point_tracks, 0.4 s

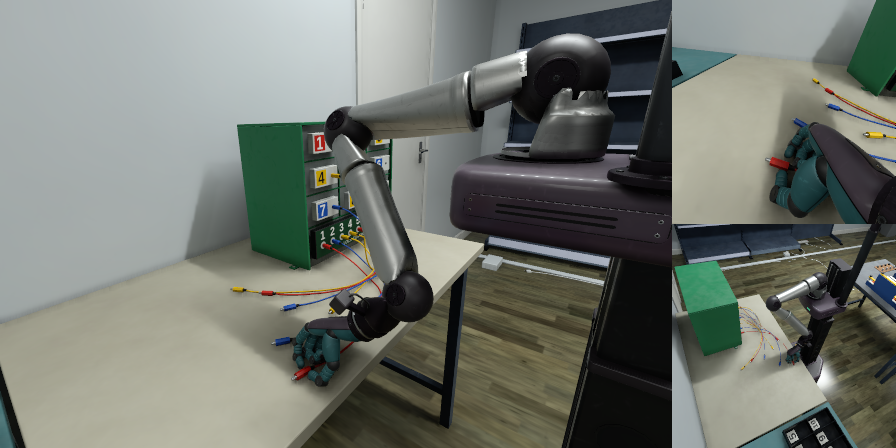R -54 265 559, -40 92 -2, -62 -26 75, 10, tips 18 29 105, 17 66 108, 7 43 74, -10 40 66, -22 39 59. Base. Camera 418, -3 -95 -31
0: (331.5, 311.8, 0.561)
1: (308.8, 380.5, 0.548)
2: (299.4, 369.9, 0.570)
3: (0.018, 0.029, 0.105)
4: (0.017, 0.066, 0.108)
5: (0.007, 0.043, 0.074)
6: (-0.010, 0.040, 0.066)
7: (-0.022, 0.039, 0.059)
base: (0.000, 0.000, 0.000)

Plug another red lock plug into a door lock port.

0: (331.0, 313.4, 0.562)
1: (307.4, 380.8, 0.551)
2: (300.0, 372.4, 0.569)
3: (0.017, 0.033, 0.106)
4: (0.017, 0.061, 0.108)
5: (0.007, 0.043, 0.073)
7: (-0.021, 0.039, 0.059)
